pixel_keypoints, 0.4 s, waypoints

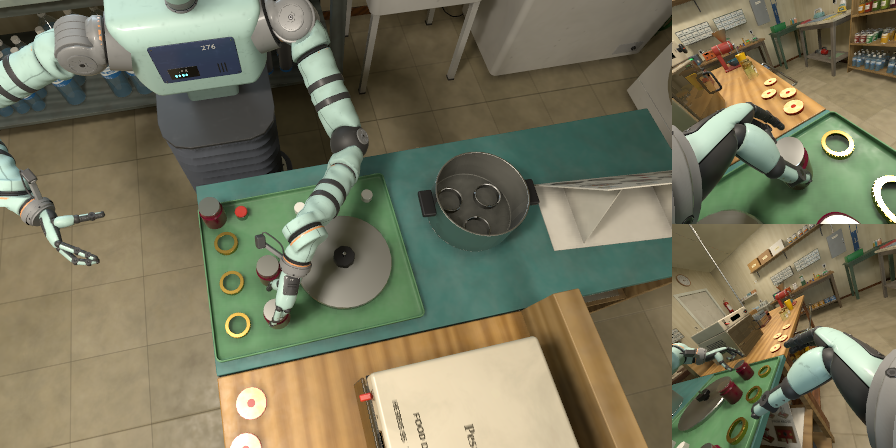R -503 26 944, 95 7 31, 6 92 -39, 81, tips 13 -10 103, 18 89 104, 3 90 105. L -142 179 986, -47 42 77, -14 -90 41, 46, tips 12 1 105, 13 -79 105, 5 -37 62. Base. Camera 1085, 3 -39 -92

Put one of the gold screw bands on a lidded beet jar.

R196512500t500500500i500500500m500500500 L402556503399562516404607516t500501500i500501500m500500500 B500500500
